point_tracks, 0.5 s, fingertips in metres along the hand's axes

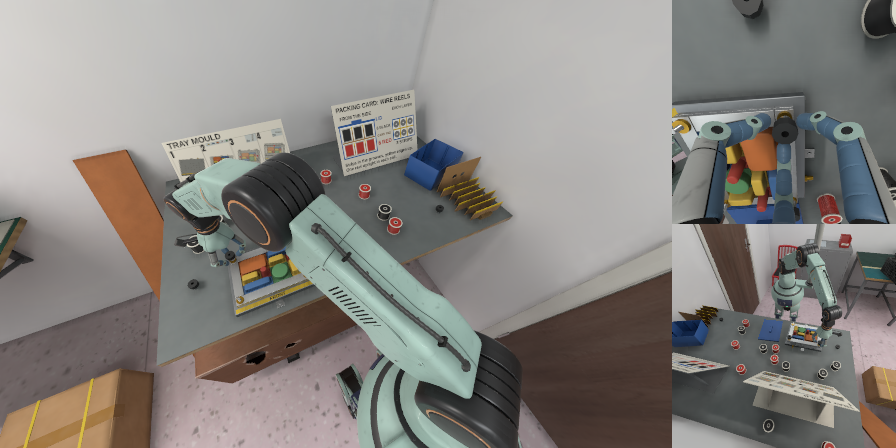R -342 100 722, 0 62 79, 19 -77 61, 35, tips 0 -26 146, 22 13 146, -22 13 146. Base. Head -25 52. Camera 1521, 0 -62 -79
0: (212.8, 232.3, 0.628)
1: (224.6, 261.6, 0.705)
2: (232.8, 247.0, 0.738)
3 thumb: (0.000, -0.026, 0.146)
4 index: (0.022, 0.013, 0.146)
5 middle: (-0.022, 0.013, 0.146)
base: (0.000, 0.000, 0.000)
head: (-0.435, 0.907)

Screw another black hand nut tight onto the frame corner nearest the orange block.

0: (212.7, 232.3, 0.628)
1: (234.5, 258.4, 0.712)
2: (223.2, 250.2, 0.731)
4 index: (0.021, 0.012, 0.146)
5 middle: (-0.021, 0.012, 0.146)
head: (-0.436, 0.905)
